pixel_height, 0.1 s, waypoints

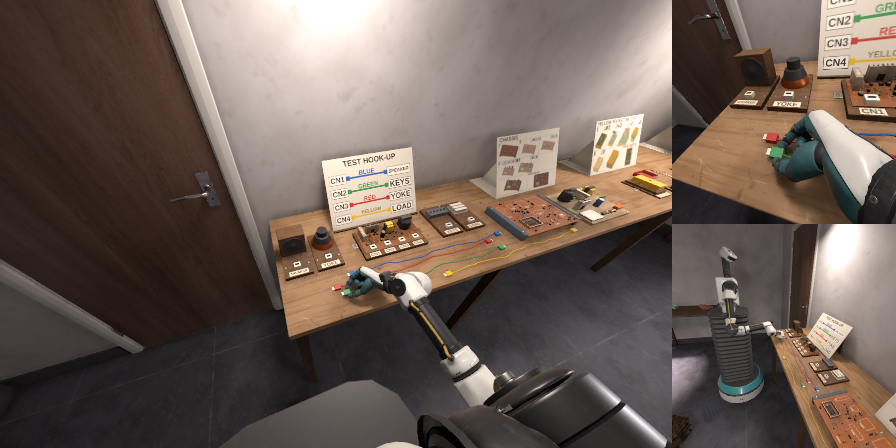R 49 673 396, -68 71 -20, -28 0 96, 5, tips 15 32 125, 16 61 126, 7 44 69, -10 41 61, -21 40 55. Base. Head -20 42. Camera 694, 0 68 73, 100 0 0

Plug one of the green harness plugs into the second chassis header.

R349286043500499500495t500507498i501494498m500500496r500500498l500501497 B500501500 E502497
